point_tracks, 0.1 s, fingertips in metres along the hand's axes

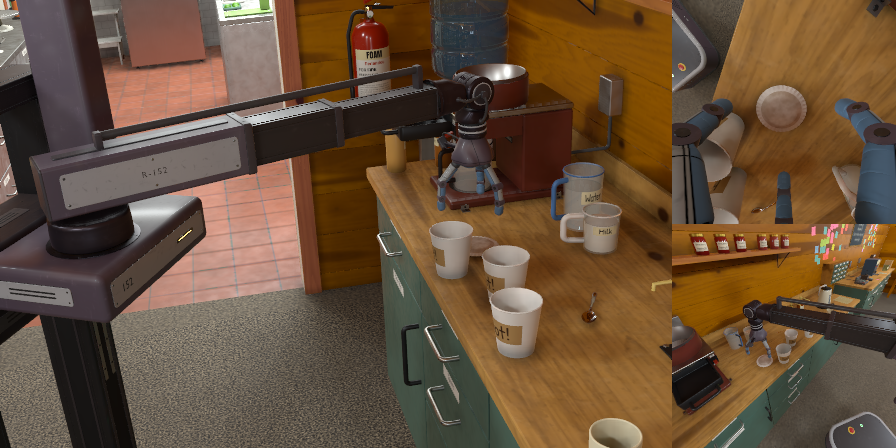R 300 -51 1849, 8 91 40, 99 -13 11, 126, tips 0 -71 146, 61 35 147, -62 35 146. Camera 837, -8 -91 -40
0: (471.8, 147.5, 1.801)
1: (440.1, 203.9, 1.842)
2: (504.7, 195.2, 1.857)
3 thumb: (0.000, -0.071, 0.146)
4 index: (0.061, 0.035, 0.147)
5 middle: (-0.062, 0.035, 0.146)

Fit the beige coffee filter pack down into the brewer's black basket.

0: (471.9, 159.8, 1.812)
1: (440.5, 215.6, 1.853)
2: (504.6, 206.9, 1.868)
4 index: (0.062, 0.035, 0.147)
5 middle: (-0.062, 0.035, 0.147)
